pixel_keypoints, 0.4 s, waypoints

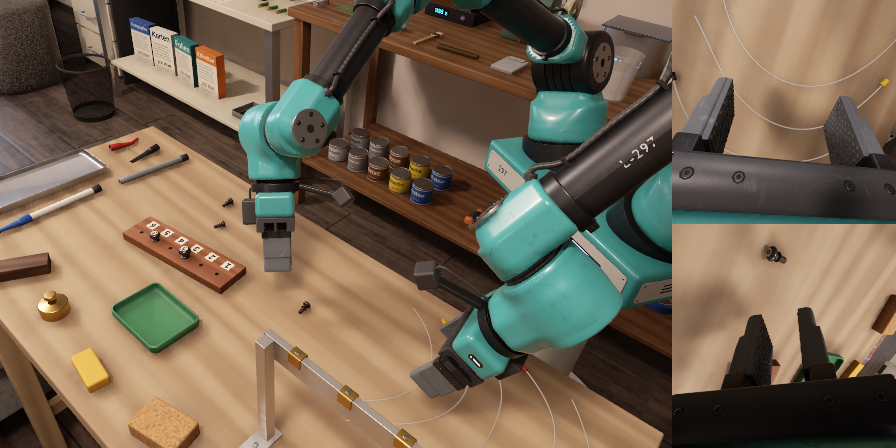R -86 55 798, 2 99 13, 7 13 -99, 25. L 131 164 661, -48 50 72, 54 -48 69, 77. Camera 599, 6 -79 -61

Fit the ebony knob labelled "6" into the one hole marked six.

R458446461455555488467571496 L675644500620661500588738500
